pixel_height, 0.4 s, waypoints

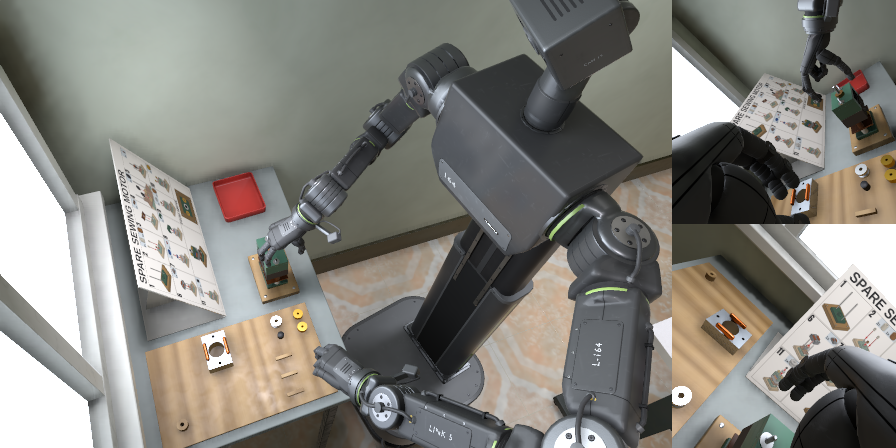R -40 1029 590, 0 100 0, -93 0 -36, 68, tips 12 -1 104, 20 79 105, 5 80 105, -8 34 55, -18 33 50. L 64 964 317, -21 96 21, 69 30 -66, 19, tips 12 -24 104, 20 -55 105, 5 -55 105, -8 -34 56, -18 -33 50. Base. Camera 1220, 6 83 55, 100 -8 0

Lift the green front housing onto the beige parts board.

R270238189500500500501t500500500i500500500m500500500r500500500l501500499 L330364256500500500501t500500500i500500500m500500500l500500500 B500500500
